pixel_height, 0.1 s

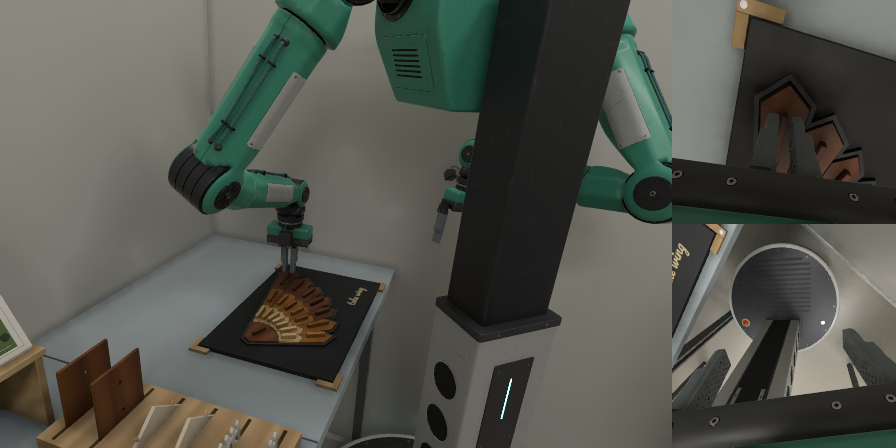R 322 382 996, -13 99 -8, 86 16 48, 110. L -92 514 1048, 0 100 -1, 98 0 -22, 11. Base. Camera 561, 2 34 94, 100 -7 0

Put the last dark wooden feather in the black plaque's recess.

R454237179 L288260070 B500500500
